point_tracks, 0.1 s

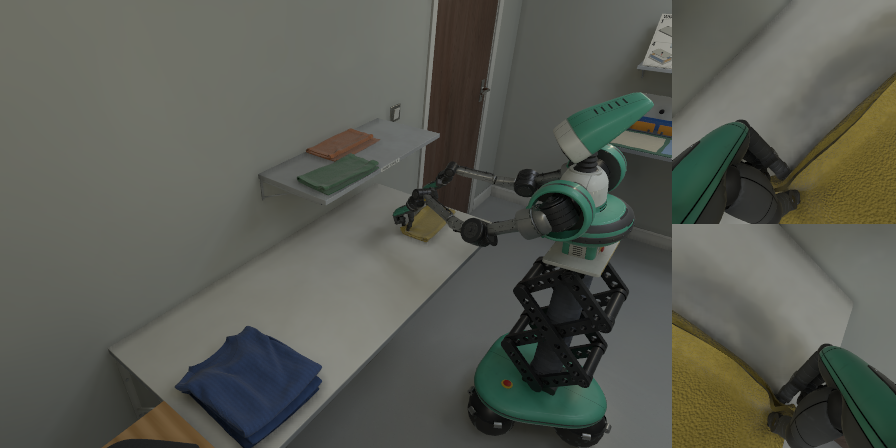R 453 -90 2305, 12 87 47, -83 -18 53, 1, tips 15 31 124, 17 51 125, 7 44 69, -10 41 61, -21 40 56. L 309 16 2140, 10 88 47, 73 26 -64, 2, tips 14 -30 124, 17 -50 125, 7 -44 67, -10 -40 59, -21 -40 54. Base. Camera 1170, -2 -85 -53
0: (427.9, 181.6, 2.249)
1: (430.7, 204.6, 2.300)
2: (426.6, 204.0, 2.311)
3: (0.015, 0.031, 0.124)
4: (0.017, 0.051, 0.125)
5: (0.007, 0.044, 0.069)
6: (-0.010, 0.041, 0.061)
7: (-0.021, 0.040, 0.056)
10: (403.0, 202.5, 2.084)
11: (405.8, 227.2, 2.133)
12: (401.8, 225.9, 2.147)
13: (0.014, -0.030, 0.124)
14: (0.017, -0.050, 0.125)
15: (0.007, -0.044, 0.067)
16: (-0.010, -0.040, 0.059)
17: (-0.021, -0.040, 0.054)
base: (0.000, 0.000, 0.000)

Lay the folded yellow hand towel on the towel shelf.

0: (427.9, 182.6, 2.252)
1: (430.5, 205.5, 2.304)
2: (426.7, 204.8, 2.314)
3: (0.018, 0.060, 0.113)
4: (0.022, 0.023, 0.110)
5: (0.007, 0.044, 0.066)
6: (-0.010, 0.041, 0.059)
7: (-0.021, 0.040, 0.054)
10: (402.7, 203.0, 2.086)
11: (405.3, 227.6, 2.135)
12: (401.7, 226.5, 2.148)
13: (0.018, -0.059, 0.113)
14: (0.023, -0.021, 0.110)
15: (0.007, -0.044, 0.064)
16: (-0.010, -0.041, 0.058)
17: (-0.021, -0.041, 0.052)
